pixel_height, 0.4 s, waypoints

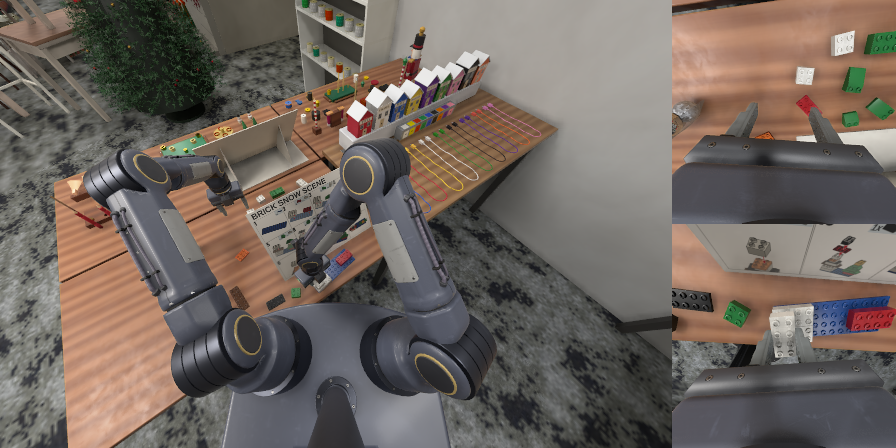R -71 771 251, 0 100 0, 72 0 70, 30. L -395 722 517, 0 100 0, 91 0 41, 74. Base. Head 0 58. Camera 834, 0 85 53, 100 0 0

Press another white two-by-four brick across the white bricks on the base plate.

R315279053500500500470 L235208112 B500500500 E500499
